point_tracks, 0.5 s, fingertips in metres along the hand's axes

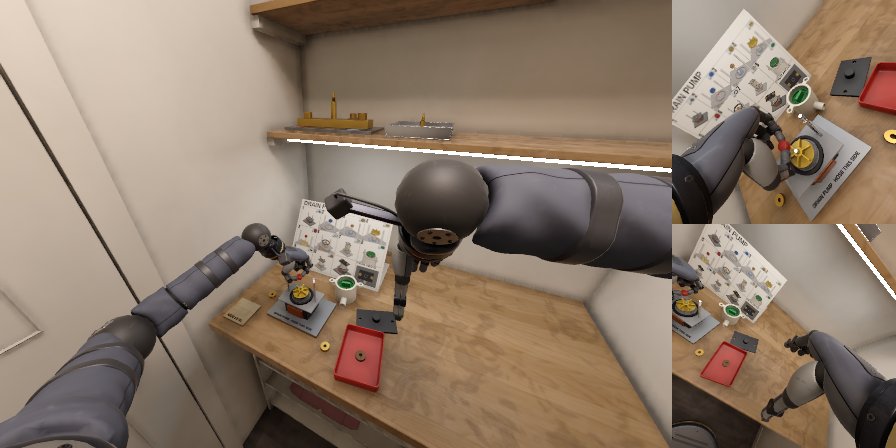R 114 103 377, 0 88 48, 38 -44 81, 96, tips 15 -12 123, 21 106 124, 4 106 125, -13 107 122, -28 104 102. L -120 178 728, 0 88 47, -73 32 -60, 5, tips 18 -32 107, 18 -60 108, 6 -45 65, -10 -42 58, -22 -41 52. Base. Camera 653, 0 -88 -48
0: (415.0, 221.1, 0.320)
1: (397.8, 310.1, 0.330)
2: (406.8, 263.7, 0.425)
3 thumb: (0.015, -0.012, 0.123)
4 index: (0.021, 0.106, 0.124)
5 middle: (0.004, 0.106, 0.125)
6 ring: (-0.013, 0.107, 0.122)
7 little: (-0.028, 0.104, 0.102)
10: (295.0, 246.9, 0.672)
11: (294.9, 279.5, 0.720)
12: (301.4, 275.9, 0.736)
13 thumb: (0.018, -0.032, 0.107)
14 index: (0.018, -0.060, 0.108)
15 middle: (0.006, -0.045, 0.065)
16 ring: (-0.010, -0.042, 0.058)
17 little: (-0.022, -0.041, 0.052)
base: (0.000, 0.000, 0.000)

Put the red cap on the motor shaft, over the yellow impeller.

0: (414.8, 221.2, 0.319)
1: (397.6, 310.3, 0.330)
2: (406.7, 263.7, 0.424)
10: (295.1, 250.2, 0.679)
11: (295.7, 281.7, 0.730)
12: (300.7, 278.8, 0.742)
13 thumb: (0.017, -0.035, 0.105)
14 index: (0.019, -0.056, 0.106)
16 ring: (-0.010, -0.041, 0.058)
17 little: (-0.021, -0.042, 0.052)
